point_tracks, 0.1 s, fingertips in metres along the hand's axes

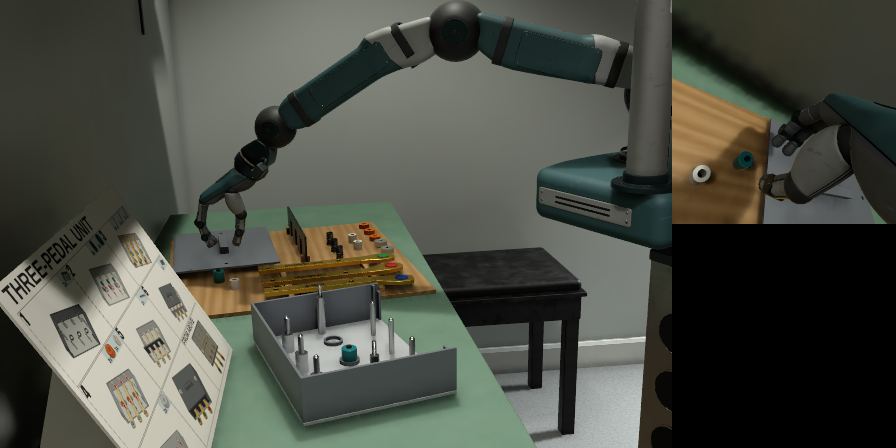R -211 28 1414, 5 96 26, -97 -1 23, 34, tips 15 23 124, 24 71 126, 6 71 125. Base. Camera 1261, -4 -96 -27
0: (216.8, 175.5, 1.382)
1: (236.2, 238.1, 1.408)
2: (209.5, 237.7, 1.420)
3 thumb: (0.015, 0.023, 0.124)
4 index: (0.024, 0.071, 0.126)
5 middle: (0.006, 0.071, 0.125)
base: (0.000, 0.000, 0.000)

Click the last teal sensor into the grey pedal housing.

0: (217.5, 175.2, 1.383)
1: (236.6, 237.9, 1.409)
2: (209.7, 237.4, 1.421)
3 thumb: (0.016, 0.022, 0.125)
